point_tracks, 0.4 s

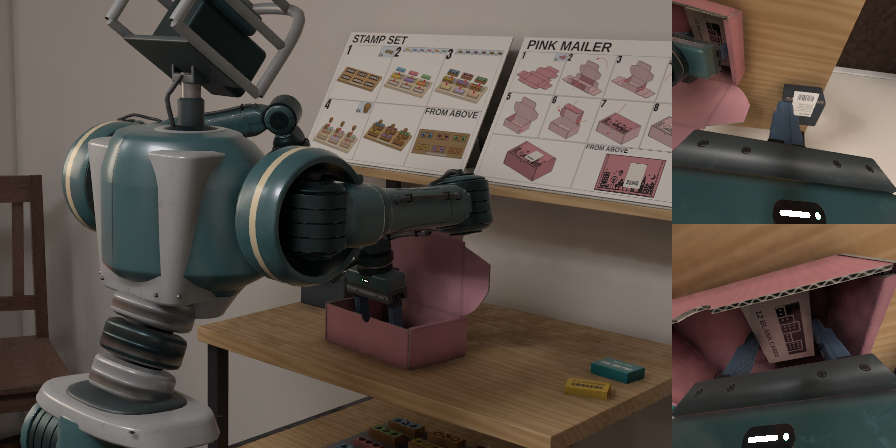R 80 195 1955, 9 96 28, -64 -16 75, 73. L -50 -10 2045, 22 90 37, -64 -15 75, 0. Base. Camera 567, 2 -98 -18
0: (374.0, 268.6, 1.922)
1: (397.1, 337.9, 1.920)
2: (362.1, 325.8, 1.990)
10: (293.5, 158.9, 2.000)
11: (305.2, 217.0, 2.052)
12: (311.9, 218.6, 2.037)
base: (0.000, 0.000, 0.000)

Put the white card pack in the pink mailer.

0: (374.1, 264.6, 1.920)
1: (399.0, 334.7, 1.914)
2: (360.6, 321.3, 1.992)
10: (293.6, 159.0, 2.000)
11: (305.3, 217.1, 2.053)
12: (312.0, 218.7, 2.037)
